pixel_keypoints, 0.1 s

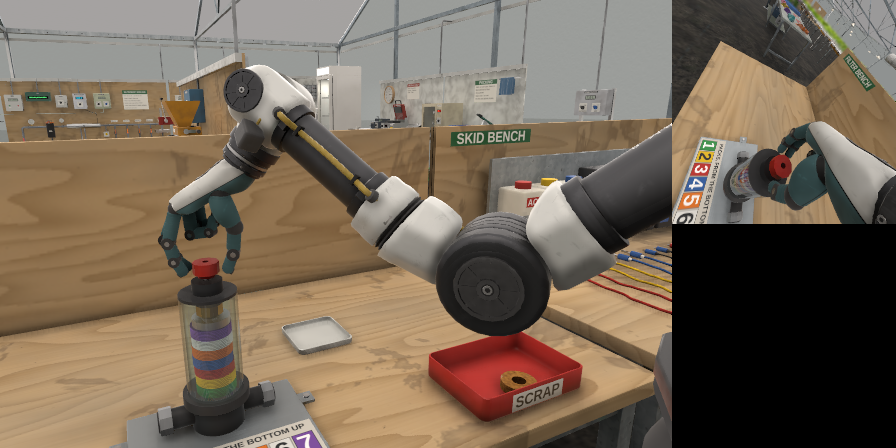R -169 52 597, 2 97 25, -100 1 3, 42, tips 15 18 124, 24 75 125, 7 75 125, -10 41 66, -22 39 59. Base. Camera 413, -1 -97 -24

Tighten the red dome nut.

R361421503391553523349563480t500504500i500496500m500495500r500499500l500500500 B500500500
